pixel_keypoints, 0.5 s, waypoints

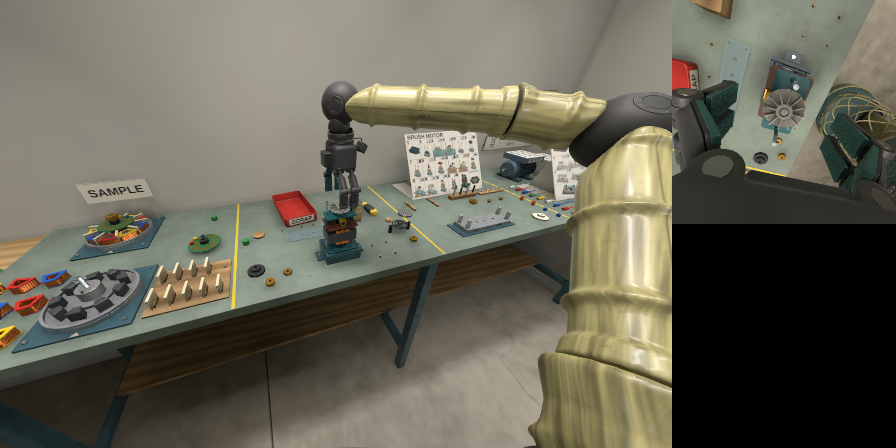R 13 -76 628, 1 83 55, 35 51 -78, 104. Base. Head -15 33. Camera 479, 0 -84 -54

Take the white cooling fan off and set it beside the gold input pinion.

R503407520496455517510484518 B500500500 E499500
